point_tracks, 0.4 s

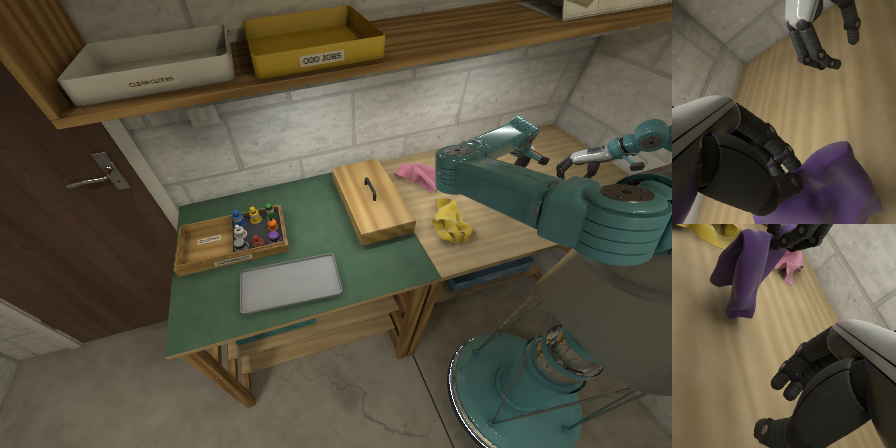R 787 -146 1019, 6 66 75, -82 -39 41, 30, tips 15 24 124, 21 69 125, 4 69 125. L 584 -164 992, 6 66 75, -70 56 -44, 0, tips 16 -44 122, 22 -57 124, 4 -56 123. Base. Camera 1609, -6 -66 -75
0: (589.8, 149.2, 0.929)
1: (578.1, 181.9, 1.008)
2: (561.1, 176.9, 1.029)
3: (0.015, 0.024, 0.124)
4: (0.021, 0.069, 0.125)
5: (0.004, 0.069, 0.125)
10: (529.1, 141.1, 0.902)
11: (512.3, 174.3, 0.988)
12: (515.0, 171.3, 0.996)
13: (0.016, -0.044, 0.122)
14: (0.022, -0.057, 0.124)
15: (0.004, -0.056, 0.123)
base: (0.000, 0.000, 0.000)

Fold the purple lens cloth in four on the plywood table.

0: (589.8, 149.2, 0.929)
1: (578.2, 181.9, 1.008)
2: (561.0, 176.9, 1.029)
10: (522.7, 138.7, 0.916)
11: (507.4, 172.1, 1.000)
12: (508.3, 168.7, 1.011)
13: (0.017, -0.059, 0.115)
14: (0.021, -0.045, 0.119)
15: (0.005, -0.053, 0.122)
